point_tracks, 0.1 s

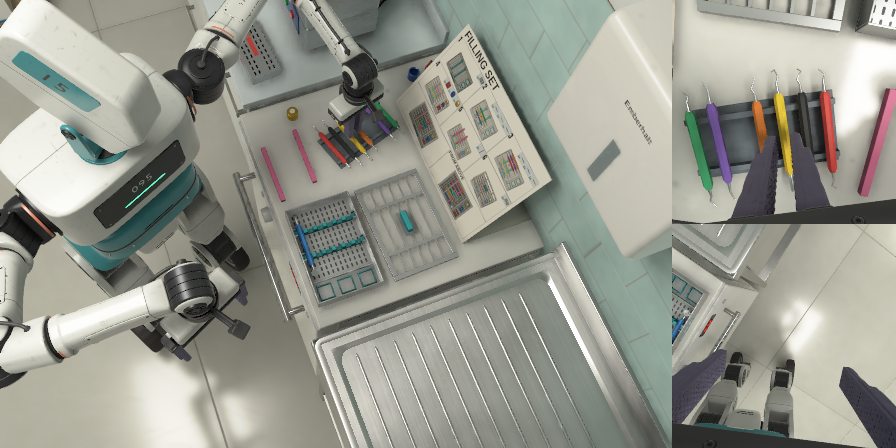R -221 184 1241, -3 35 93, -68 68 -28, 128. L 41 -235 1712, -4 35 93, -78 57 -25, 15. Base. Camera 1576, 3 -35 -93
0: (202.2, 309.3, 1.129)
1: (241.7, 296.1, 1.261)
2: (181.5, 355.1, 1.220)
10: (354.8, 103.5, 1.600)
11: (346.1, 132.2, 1.708)
12: (357.0, 124.6, 1.716)
base: (0.000, 0.000, 0.000)

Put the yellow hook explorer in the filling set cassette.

0: (202.2, 309.2, 1.129)
1: (241.7, 296.0, 1.261)
2: (181.5, 355.0, 1.220)
10: (354.1, 106.1, 1.610)
11: (345.8, 134.8, 1.718)
12: (356.7, 127.2, 1.726)
